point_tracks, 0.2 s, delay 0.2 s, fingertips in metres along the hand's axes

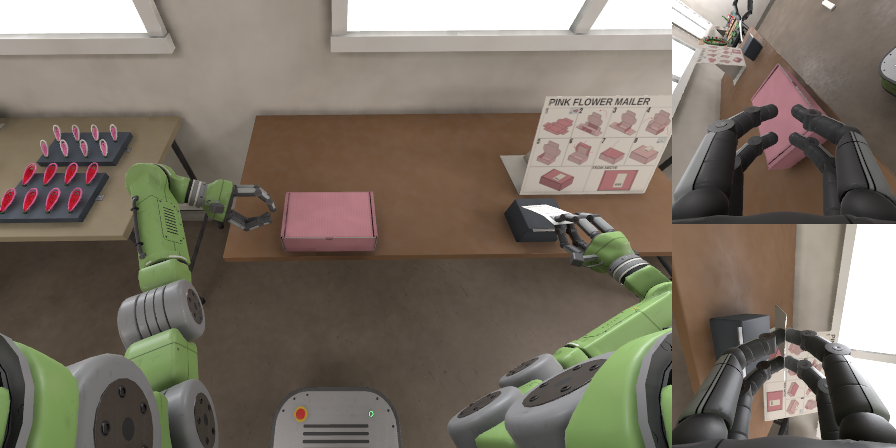R 561 -4 713, -14 -58 80, -5 -80 -59, 0, tips 18 -3 146, 18 7 146, -18 6 146, -18 -6 145. L -169 -31 727, 87 22 44, -35 91 22, 14, tips 19 15 146, 18 -15 145, -18 -14 145, -18 14 145. Base. Head 0 55. Camera 1508, 0 -57 -82
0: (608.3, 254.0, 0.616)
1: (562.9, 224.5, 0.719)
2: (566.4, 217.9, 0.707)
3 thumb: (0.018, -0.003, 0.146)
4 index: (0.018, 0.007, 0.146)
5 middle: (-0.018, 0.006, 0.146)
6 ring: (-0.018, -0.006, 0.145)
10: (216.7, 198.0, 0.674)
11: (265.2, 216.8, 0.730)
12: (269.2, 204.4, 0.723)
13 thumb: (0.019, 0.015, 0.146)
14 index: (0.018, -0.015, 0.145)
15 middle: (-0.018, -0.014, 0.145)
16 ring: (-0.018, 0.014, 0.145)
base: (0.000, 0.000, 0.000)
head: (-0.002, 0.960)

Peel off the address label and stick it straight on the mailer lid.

0: (564.5, 221.2, 0.631)
1: (521.2, 198.6, 0.732)
2: (523.4, 191.6, 0.721)
3 thumb: (0.018, 0.010, 0.139)
4 index: (0.018, -0.011, 0.136)
5 middle: (-0.018, -0.014, 0.136)
6 ring: (-0.018, 0.011, 0.137)
10: (232.6, 175.1, 0.682)
11: (275.0, 200.1, 0.749)
12: (278.3, 190.4, 0.754)
13 thumb: (0.019, 0.012, 0.146)
14 index: (0.018, -0.010, 0.146)
15 middle: (-0.018, -0.011, 0.146)
16 ring: (-0.018, 0.009, 0.146)
